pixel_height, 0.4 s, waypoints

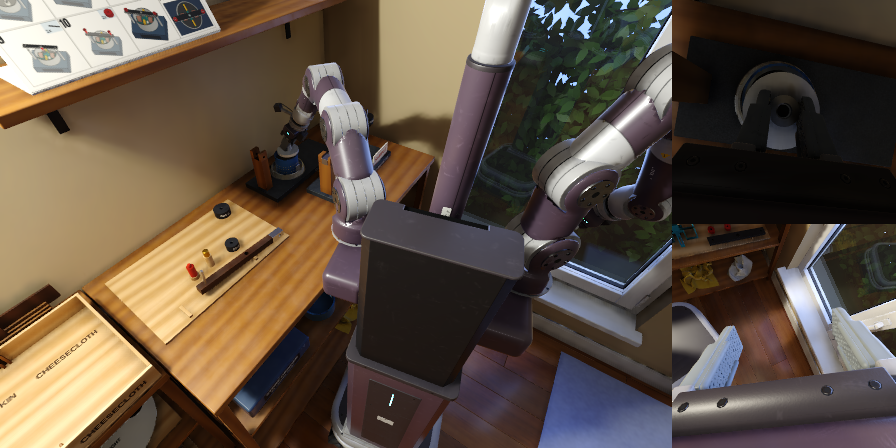R 567 597 629, -15 73 67, 72 -38 58, 94. L -198 698 1118, -44 85 30, 56 0 83, 29. Base. Camera 848, -1 71 70, 100 2 0

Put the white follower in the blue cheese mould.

R560209251500500500500 L285144146501500501472 B500500500
